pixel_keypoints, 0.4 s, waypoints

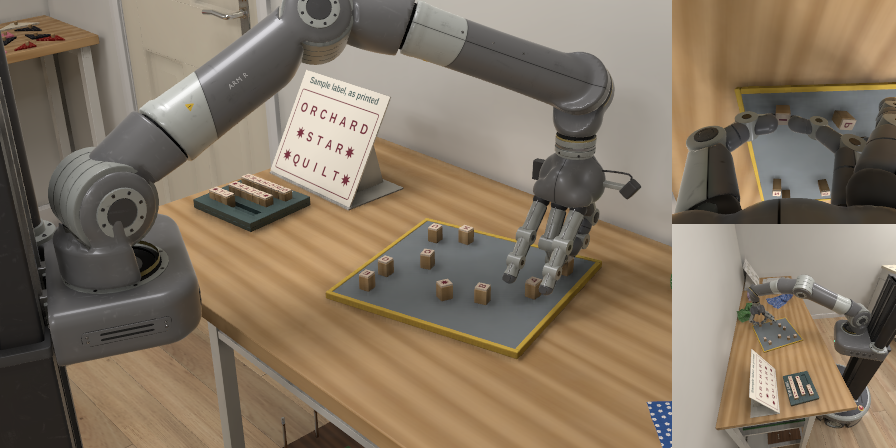R 362 53 1476, 2 91 41, -64 33 -70, 12, tips 0 -20 158, 30 121 160, 0 15 160, -30 122 160. Base. Camera 748, -5 -90 -44

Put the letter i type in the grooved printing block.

R734425494731528491725534496t500505498i500487510m500494496r500487510 B500500500
